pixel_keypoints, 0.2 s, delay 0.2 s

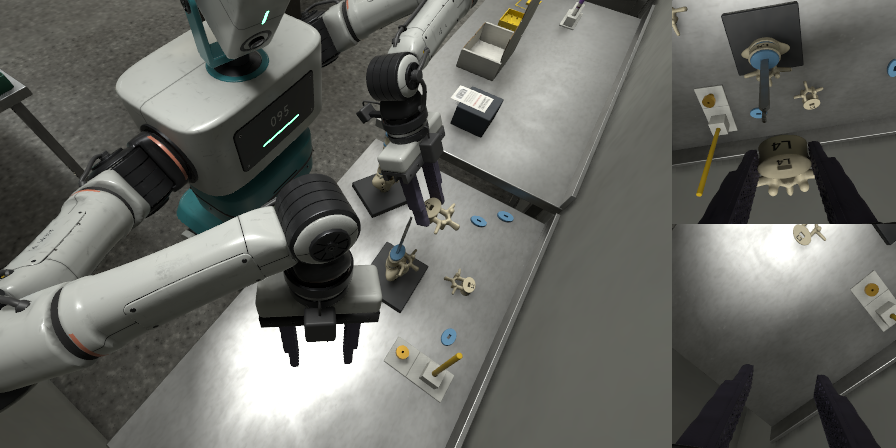R -20 178 485, -2 71 71, 100 -3 5, 61. L 175 -29 657, 37 69 63, 58 -70 43, 49. Base. Camera 873, 2 -51 -86

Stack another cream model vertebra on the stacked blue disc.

R483621500 L561400511584460508568494512 B500500500
